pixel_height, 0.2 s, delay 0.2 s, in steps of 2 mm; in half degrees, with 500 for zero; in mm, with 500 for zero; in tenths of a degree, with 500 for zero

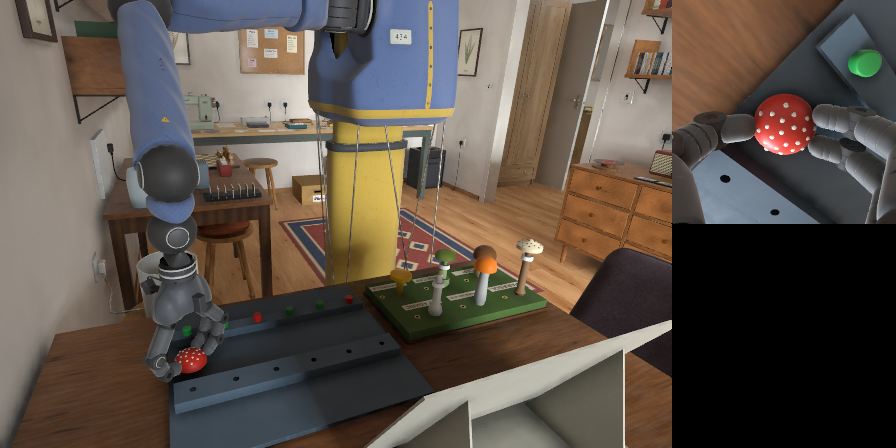R -259 522 613, 1 100 0, 43 0 90, 47, tips 0 -36 161, 15 34 161, -15 34 160. Base. Camera 1293, 1 36 93, 100 -3 0

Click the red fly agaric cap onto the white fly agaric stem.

R219332411500500500485t500508497i500493497m500493497 B500500500
